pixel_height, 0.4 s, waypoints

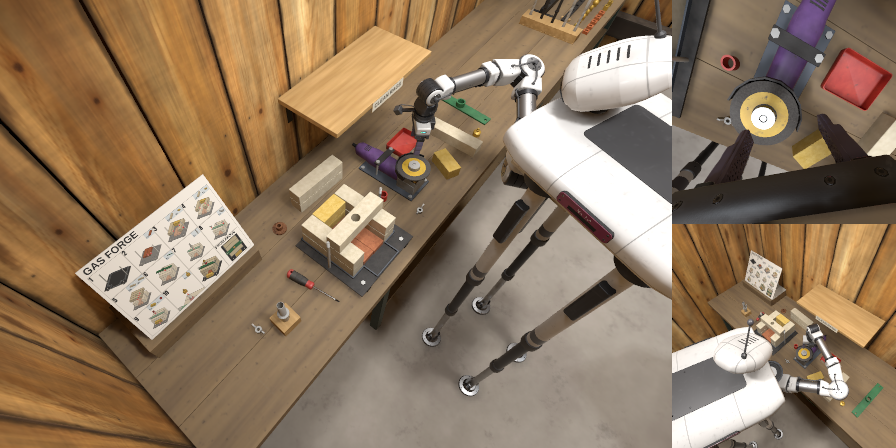R 271 1048 1002, -4 100 1, 0 -1 100, 80. Base. Camera 1252, -1 85 53, 100 1 0

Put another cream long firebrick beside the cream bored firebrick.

R435123167499540500500 B500500500
